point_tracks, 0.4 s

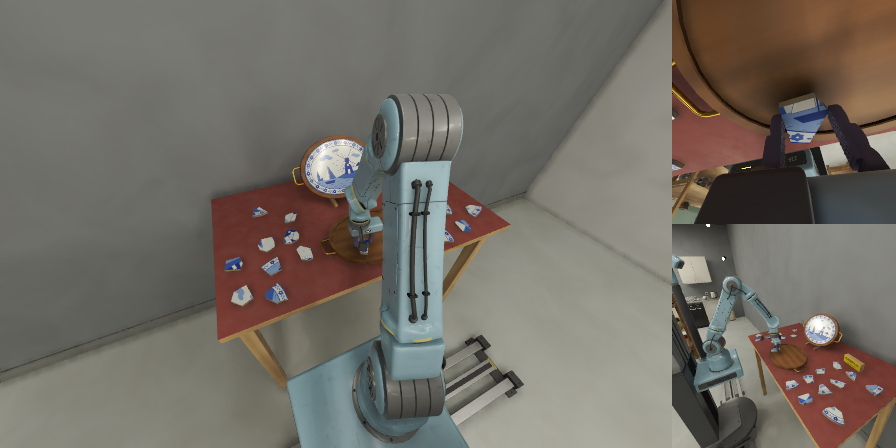R 71 63 764, 1 72 69, 96 -19 19, 44. Base. Camera 625, 0 -72 -69
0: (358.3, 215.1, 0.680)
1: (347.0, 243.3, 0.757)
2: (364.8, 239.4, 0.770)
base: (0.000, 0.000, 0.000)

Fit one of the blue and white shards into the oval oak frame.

0: (357.1, 216.0, 0.694)
1: (347.0, 244.9, 0.767)
2: (363.9, 241.2, 0.778)
